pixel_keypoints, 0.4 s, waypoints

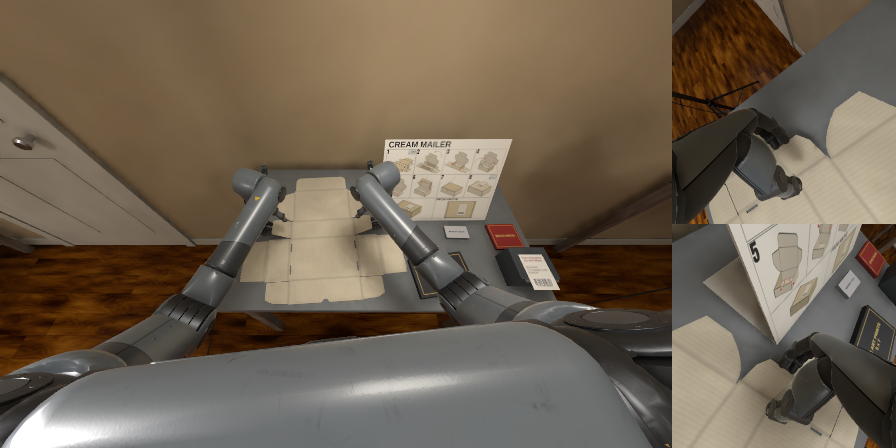R 111 -22 801, -54 48 69, 84 26 48, 54, tips 17 12 124, 27 81 124, 6 84 125, -16 81 121. L -211 -6 791, 55 42 72, 83 -34 -44, 54, tips 17 -13 124, 27 -82 125, 6 -85 125, -16 -82 121. Base. Head -6 58. Camera 1523, 0 -53 -85

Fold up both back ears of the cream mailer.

R547458483514479472526488474t500504500i500498500m500497500r500499500 L418467485454484474443494477t500497500i500502500m500503499r500500500 B500500500
